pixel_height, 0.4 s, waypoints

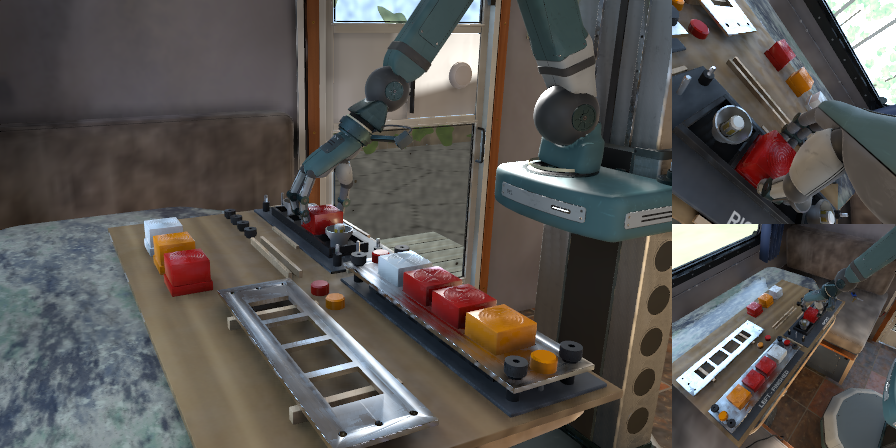R -23 300 1033, -7 99 13, -90 -1 -43, 51, tips 16 14 124, 23 79 125, 6 79 125. Base. Camera 681, 0 30 95, 100 0 0

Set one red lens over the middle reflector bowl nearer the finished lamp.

R321211380500500500512t500493500i500507500m500507500 B500500500
